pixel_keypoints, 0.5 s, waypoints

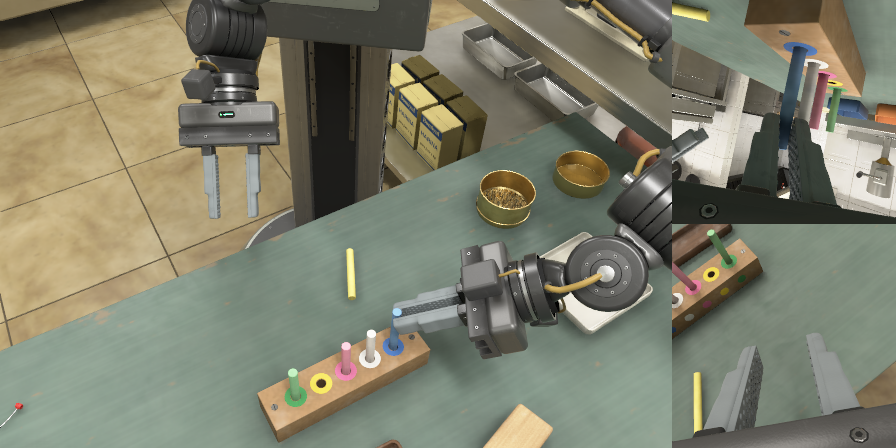R -121 -19 729, 3 100 7, -100 3 -1, 34. L 77 102 676, -89 27 38, -6 75 -66, 9. Camera 674, -1 -66 -75

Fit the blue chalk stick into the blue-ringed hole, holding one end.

R393322500 L674614518568663519568635514
